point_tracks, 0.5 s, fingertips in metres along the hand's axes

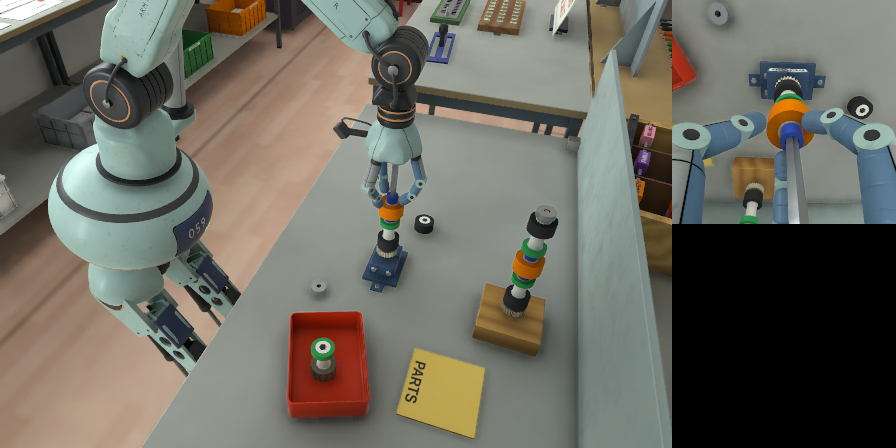R 94 -52 924, 0 76 65, 74 -44 51, 35, tips 0 -25 146, 22 13 147, -22 13 146. Base. Camera 745, 1 -76 -65
0: (393.2, 134.9, 0.846)
1: (377.4, 200.1, 0.910)
2: (398.7, 187.5, 0.938)
3 thumb: (0.000, -0.025, 0.146)
4 index: (0.022, 0.013, 0.147)
5 middle: (-0.022, 0.013, 0.146)
base: (0.000, 0.000, 0.000)

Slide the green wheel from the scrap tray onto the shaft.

0: (366.7, 153.4, 0.790)
1: (349.9, 224.2, 0.849)
2: (376.3, 205.4, 0.887)
3 thumb: (0.000, -0.032, 0.146)
4 index: (0.027, 0.016, 0.147)
5 middle: (-0.028, 0.016, 0.146)
